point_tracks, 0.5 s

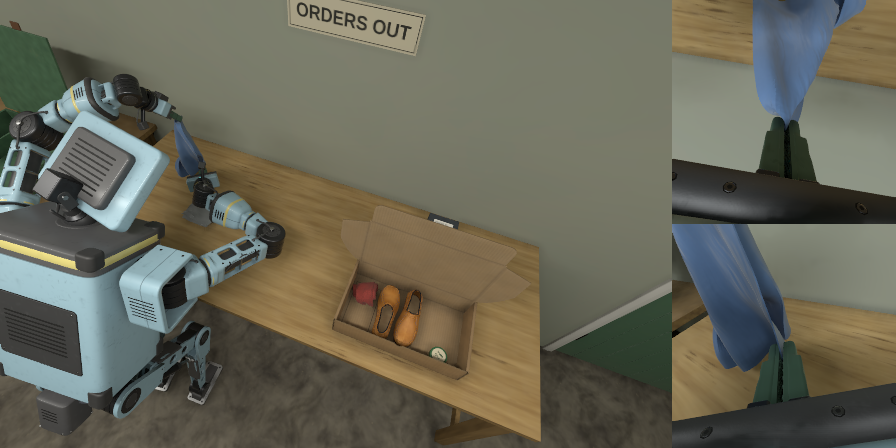R -544 -218 1329, -31 -56 77, 95 -23 22, 2. L -587 -394 1197, 26 9 96, -88 -39 27, 3. Base. Camera 1071, 6 -60 -79
0: (202.4, 183.4, 1.237)
1: (199.7, 170.4, 1.327)
2: (205.2, 169.3, 1.332)
10: (150.1, 102.1, 1.082)
11: (174.1, 115.7, 1.201)
12: (178.7, 117.5, 1.194)
base: (0.000, 0.000, 0.000)

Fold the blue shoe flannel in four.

0: (206.0, 180.4, 1.196)
1: (201.6, 170.8, 1.290)
2: (206.6, 169.2, 1.295)
10: (144.3, 100.9, 1.059)
11: (167.5, 116.6, 1.178)
12: (172.2, 117.2, 1.173)
